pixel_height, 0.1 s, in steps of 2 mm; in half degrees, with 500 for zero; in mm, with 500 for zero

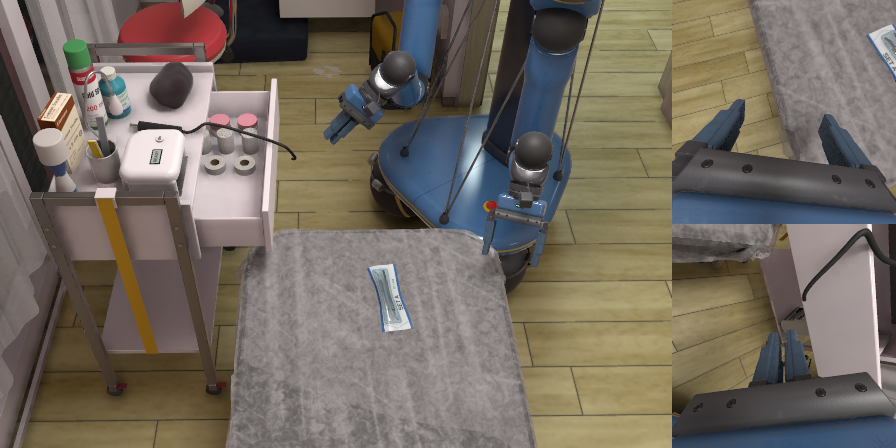R -9 1184 1375, -68 70 -22, -73 -68 6, 10. L 368 1230 1049, -16 81 -56, -91 9 40, 94. Camera 1791, 0 73 68, 100 0 0

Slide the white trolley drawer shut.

R320122304514507508501
